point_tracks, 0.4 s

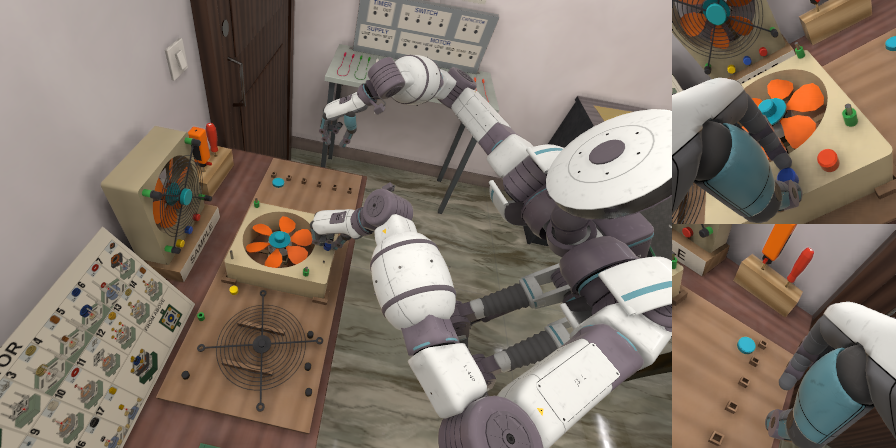R -2 -265 1149, -11 65 75, -98 -21 4, 13, tips 22 34 153, 23 82 154, 9 54 93. L -22 52 973, -11 55 82, 97 23 -2, 6, tips 23 -39 153, 24 -75 155, 9 -56 79. Base. Camera 1697, 11 -66 -74
0: (338.8, 106.4, 1.059)
1: (339.6, 141.1, 1.148)
2: (329.5, 139.1, 1.150)
3: (0.022, 0.034, 0.153)
4: (0.023, 0.082, 0.154)
5: (0.009, 0.054, 0.093)
10: (331.7, 217.1, 0.874)
11: (331.7, 243.4, 0.973)
12: (322.2, 241.2, 0.973)
13: (0.023, -0.039, 0.153)
14: (0.024, -0.075, 0.155)
15: (0.009, -0.056, 0.079)
base: (0.000, 0.000, 0.000)

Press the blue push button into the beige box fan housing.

0: (338.8, 106.4, 1.059)
1: (339.6, 141.1, 1.148)
2: (329.4, 139.1, 1.150)
4: (0.023, 0.081, 0.154)
10: (331.7, 217.1, 0.874)
11: (332.0, 243.4, 0.973)
12: (321.9, 241.0, 0.973)
13: (0.023, -0.038, 0.153)
14: (0.024, -0.076, 0.155)
